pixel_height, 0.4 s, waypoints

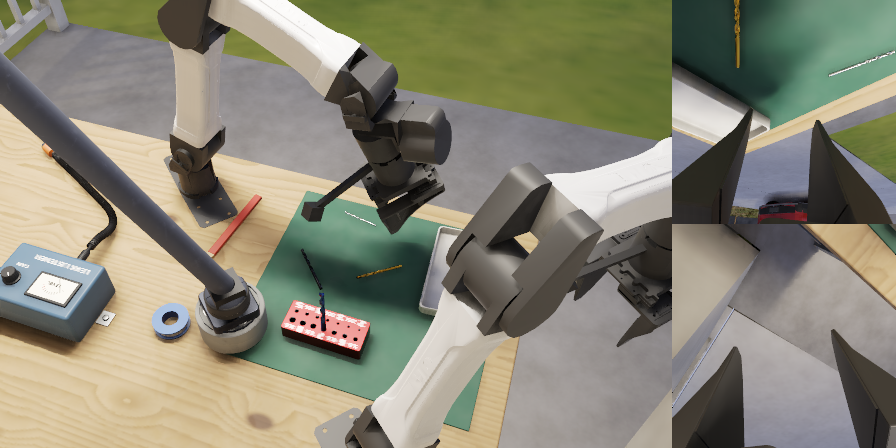R 323 703 454, -1 100 2, -48 -2 88, 75. L 64 746 668, 34 93 14, -30 -3 95, 50. Camera 819, -1 75 66, 100 2 0

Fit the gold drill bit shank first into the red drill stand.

L356269053495506486500
